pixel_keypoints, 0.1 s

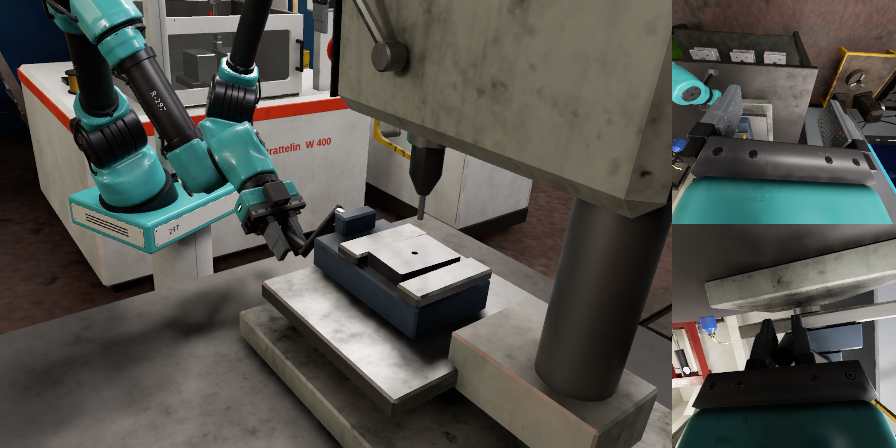R -72 35 909, 46 82 -34, 81 -23 54, 20. L 18 -379 1114, -5 90 43, 88 -17 44, 94. Camera 520, 5 -90 -43

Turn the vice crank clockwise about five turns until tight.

R445456537470549545481543533 L512119500
